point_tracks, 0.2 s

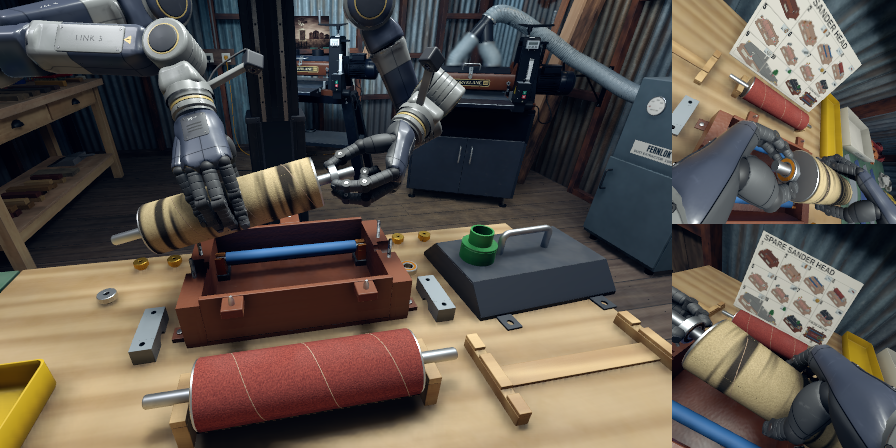R -141 -27 513, 24 83 51, 21 47 -86, 69, tips 15 6 125, 21 94 128, 4 87 126, -13 88 122, -27 89 109. L 2 -71 518, -96 28 -4, -27 -86 44, 26, tips 14 -25 124, 25 -66 125, 5 -67 125, -10 -41 57, -22 -41 52. Base. Camera 397, 0 -88 -48
0: (202.5, 125.1, 0.452)
1: (239.0, 192.7, 0.551)
2: (237.3, 218.7, 0.474)
3: (0.015, 0.006, 0.125)
4: (0.021, 0.094, 0.128)
5: (0.004, 0.087, 0.126)
6: (-0.013, 0.088, 0.122)
7: (-0.027, 0.089, 0.109)
10: (413.4, 153.0, 0.524)
11: (332.0, 162.7, 0.529)
12: (340.5, 187.8, 0.508)
13: (0.014, -0.025, 0.124)
14: (0.025, -0.066, 0.125)
15: (0.005, -0.067, 0.125)
16: (-0.010, -0.041, 0.057)
17: (-0.022, -0.041, 0.052)
base: (0.000, 0.000, 0.000)

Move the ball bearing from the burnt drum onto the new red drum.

0: (202.0, 122.4, 0.450)
1: (238.5, 192.6, 0.543)
2: (237.1, 214.0, 0.479)
3: (0.019, 0.059, 0.109)
4: (0.021, 0.075, 0.128)
5: (0.005, 0.071, 0.123)
6: (-0.014, 0.086, 0.122)
7: (-0.027, 0.088, 0.109)
10: (414.8, 152.4, 0.524)
11: (334.7, 164.8, 0.523)
12: (340.7, 184.1, 0.516)
13: (0.018, -0.056, 0.113)
14: (0.022, -0.051, 0.120)
15: (0.005, -0.051, 0.119)
16: (-0.010, -0.042, 0.057)
17: (-0.021, -0.042, 0.051)
